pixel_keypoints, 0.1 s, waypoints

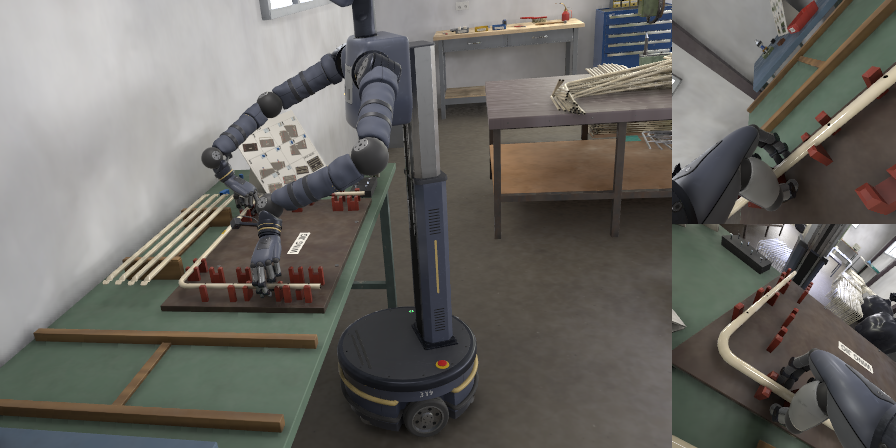R -313 -50 2121, 1 89 46, 98 8 -18, 28, tips 15 25 124, 23 68 125, 6 68 125, -10 41 65, -21 40 59. L -176 169 1554, 21 96 21, 24 -26 94, 28, tips 15 -26 124, 24 -68 125, 6 -68 125, -10 -40 66, -22 -39 59. Base. Camera 1562, -11 -92 -37

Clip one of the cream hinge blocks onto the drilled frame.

R409429499406475499416476500t500501500i501500500m500499500l500499501 L421527499434589497428598502t500500500i500500500m500501500r500500499l501500499 B500500500
